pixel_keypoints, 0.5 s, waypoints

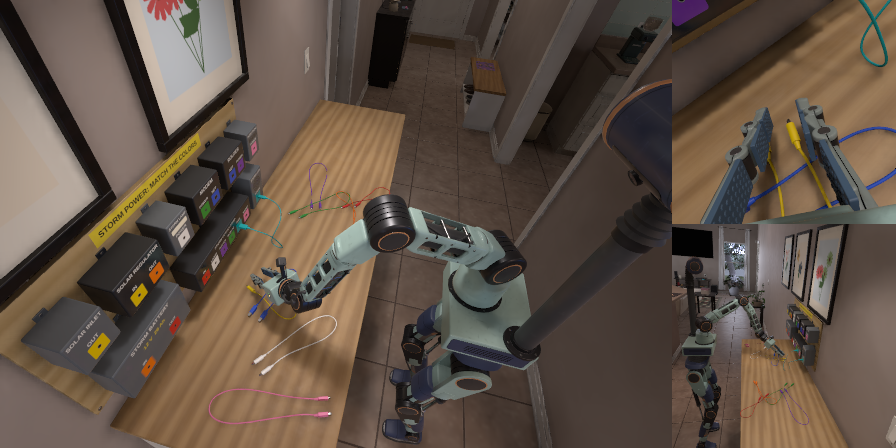R -251 171 1106, -61 -10 79, 73 -46 50, 30. Base. Camera 992, 7 -70 -71

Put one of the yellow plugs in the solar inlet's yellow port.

R446594544420593530433577537 B500500500
